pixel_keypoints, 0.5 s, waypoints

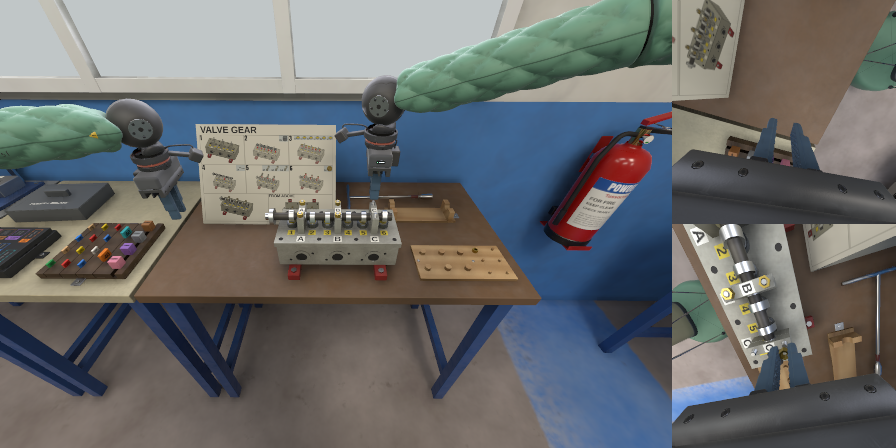R 94 -78 639, 0 77 64, 6 -63 77, 12. L -386 -32 635, 0 77 63, 9 63 -77, 21. Base. Head 0 39. Camera 531, 0 -77 -64

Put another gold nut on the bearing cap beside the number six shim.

R541384504536456511535450496 L320412498 B500500500
